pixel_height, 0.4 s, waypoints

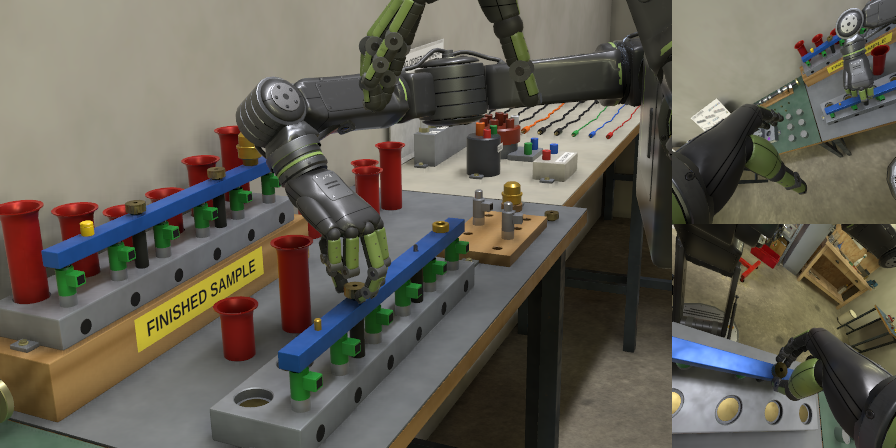R 5 388 979, 1 100 0, 72 -1 -69, 22, tips 15 27 125, 24 65 125, 7 64 126, -10 40 66, -21 39 60. L 88 124 716, 0 100 0, 97 0 -24, 96, tips 15 12 123, 21 -106 124, 4 -106 125, -13 -107 122, -28 -104 102. Base. Camera 519, -1 30 95, 100 4 0

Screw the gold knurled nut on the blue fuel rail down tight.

R353284131501480500483t501513497i499494499m499493498r500500499l500500500 L453091396 B500500500
